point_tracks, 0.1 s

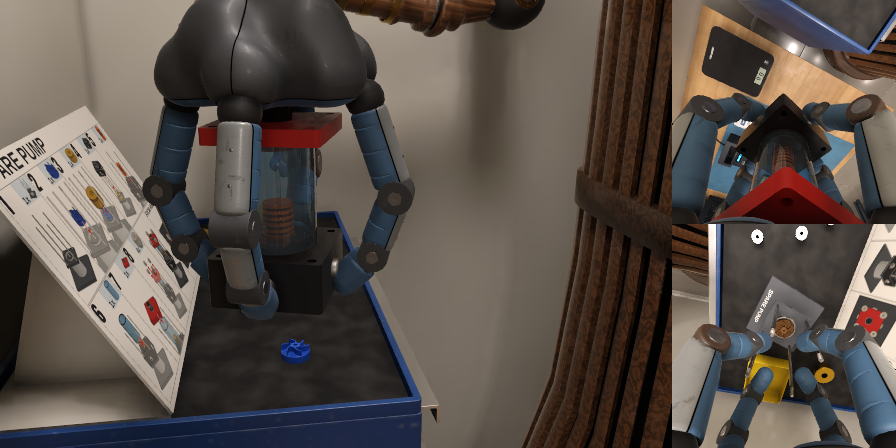R -111 -93 996, 3 95 31, -90 -11 42, 45, tips 0 -32 179, 32 0 178, 0 32 179, -32 0 179. L -37 27 421, 2 95 31, 19 -31 93, 65, tips 0 41 179, 42 0 178, 0 -43 178, -43 1 178. Base. Camera 382, -2 -95 -31
0: (259.2, 85.5, 0.959)
1: (282.0, 165.0, 0.983)
2: (246.5, 161.9, 1.010)
3: (0.000, -0.032, 0.179)
4: (0.032, 0.000, 0.178)
5: (0.000, 0.032, 0.179)
6: (-0.032, 0.000, 0.179)
10: (269.3, 78.2, 0.383)
11: (294.9, 241.8, 0.460)
12: (259.4, 289.7, 0.381)
13: (0.000, 0.041, 0.179)
14: (0.042, 0.000, 0.178)
15: (0.000, -0.043, 0.178)
16: (-0.043, 0.001, 0.178)
base: (0.000, 0.000, 0.000)

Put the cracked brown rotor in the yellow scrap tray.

0: (261.6, 114.4, 0.973)
1: (283.7, 192.2, 0.996)
2: (248.4, 188.3, 1.024)
6: (-0.033, 0.000, 0.179)
10: (269.3, 76.7, 0.383)
11: (292.4, 244.1, 0.453)
12: (263.2, 283.4, 0.388)
13: (0.000, 0.016, 0.168)
14: (0.007, 0.003, 0.161)
15: (0.000, -0.008, 0.161)
16: (-0.008, 0.002, 0.161)
